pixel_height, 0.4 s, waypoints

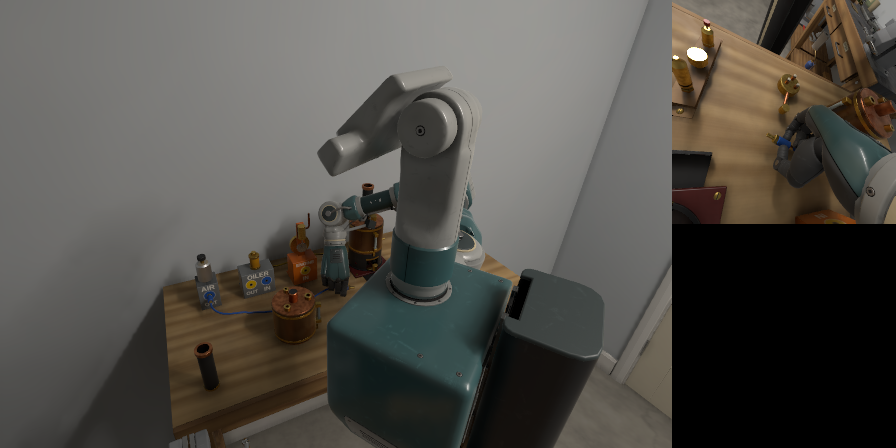R 19 682 825, 3 99 13, 3 13 -99, 0, tips 19 37 105, 19 58 107, 7 44 69, -10 40 61, -21 40 55. Base. Camera 701, 0 49 87, 100 0 0

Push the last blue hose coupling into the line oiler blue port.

R331277070496470500501t502524482i506473479m500500496r500500497l500500498 B500500500
